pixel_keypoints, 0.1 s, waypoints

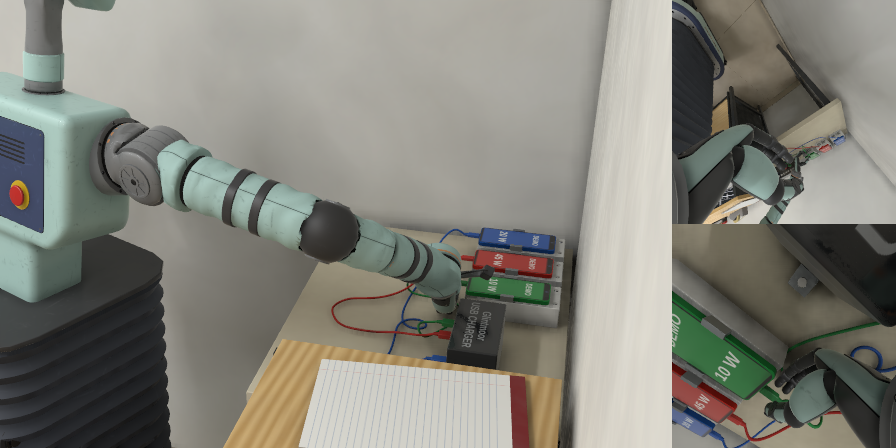R 222 113 1895, 32 -32 89, -18 91 39, 21, tips 12 22 105, 18 56 106, 3 57 105. L -330 -145 2064, 95 -21 -23, -24 -96 -12, 22, tips 13 -22 104, 17 -56 106, 4 -57 105. Base. Camera 955, 2 -90 -43

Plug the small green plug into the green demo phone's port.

R603628494620571493614609496t501494500i500507499m500505500 L284411500334377500340407500t500500500i500500500m500501500 B500500501
